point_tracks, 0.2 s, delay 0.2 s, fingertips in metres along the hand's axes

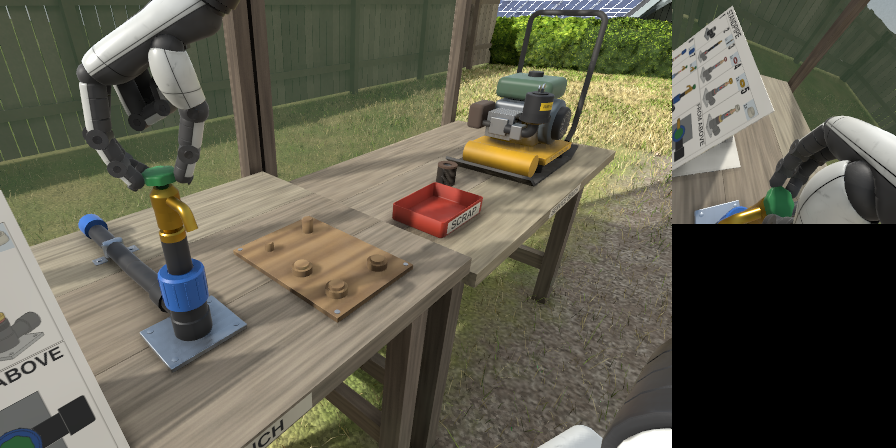R -208 -65 478, 1 88 48, -100 4 -5, 30, tips 22 41 176, 34 92 178, 8 93 177, -14 61 80, -31 59 72. Base. Camera 427, 0 -88 -48
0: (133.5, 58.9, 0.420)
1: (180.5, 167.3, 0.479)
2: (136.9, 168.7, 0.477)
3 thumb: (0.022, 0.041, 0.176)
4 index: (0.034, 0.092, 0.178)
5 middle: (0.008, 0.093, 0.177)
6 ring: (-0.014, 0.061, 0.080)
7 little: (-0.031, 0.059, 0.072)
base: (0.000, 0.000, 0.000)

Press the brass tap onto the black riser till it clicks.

0: (135.6, 67.8, 0.424)
1: (175.7, 174.4, 0.483)
2: (145.0, 175.3, 0.481)
3 thumb: (0.027, 0.084, 0.158)
4 index: (0.031, 0.069, 0.170)
5 middle: (0.008, 0.072, 0.168)
6 ring: (-0.014, 0.061, 0.079)
